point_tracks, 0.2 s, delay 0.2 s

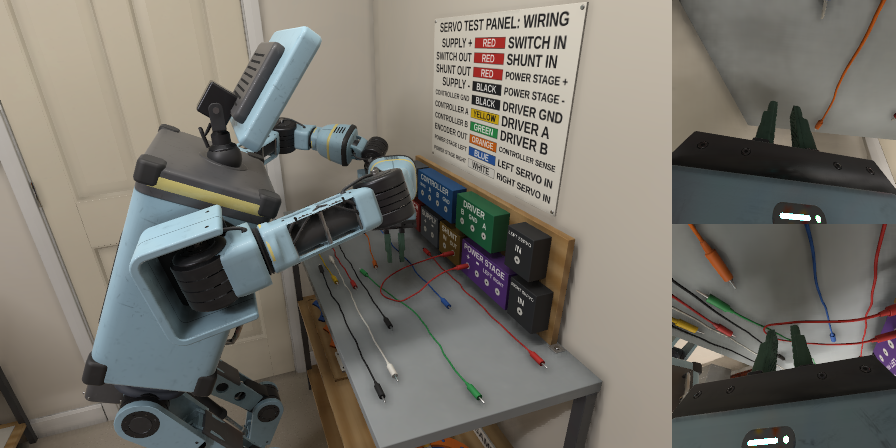R 152 86 1070, 7 100 -3, 100 -7 -3, 20. L 134 -91 1463, 6 65 76, -99 10 -1, 20. Base. Camera 594, -7 -91 -41
0: (391.5, 209.8, 1.073)
1: (387.0, 257.2, 1.071)
2: (402.5, 256.2, 1.069)
10: (373.8, 171.3, 1.372)
11: (367.8, 197.4, 1.463)
12: (379.1, 196.2, 1.463)
base: (0.000, 0.000, 0.000)

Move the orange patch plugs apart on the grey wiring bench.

0: (391.4, 209.8, 1.074)
1: (386.9, 257.1, 1.071)
2: (402.5, 256.2, 1.070)
10: (373.8, 171.3, 1.371)
11: (367.9, 197.3, 1.462)
12: (379.2, 196.1, 1.462)
base: (-0.003, 0.005, 0.019)
